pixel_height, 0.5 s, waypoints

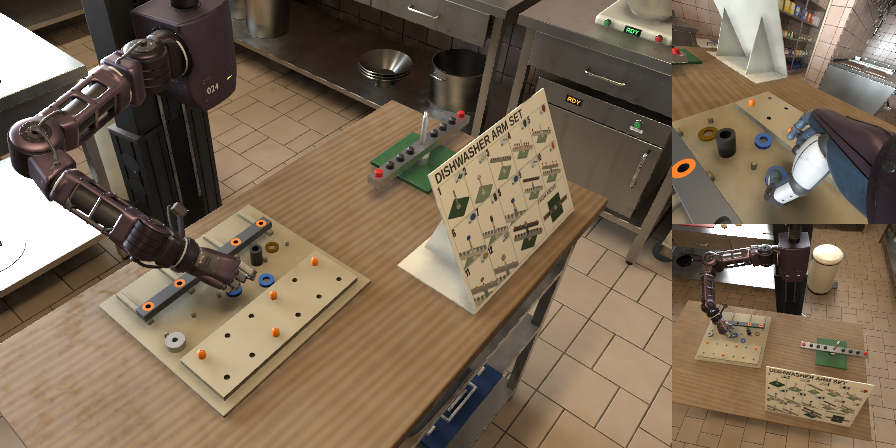R -181 857 779, 22 88 42, 93 -6 -35, 29, tips 13 10 92, 13 68 92, 5 36 62, -9 34 55, -18 32 50. Base. Camera 913, 1 68 73, 100 -1 0

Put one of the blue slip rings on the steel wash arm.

R232279040505506502497t500501498i500500499m500500501r499500500l501501500 B500500500
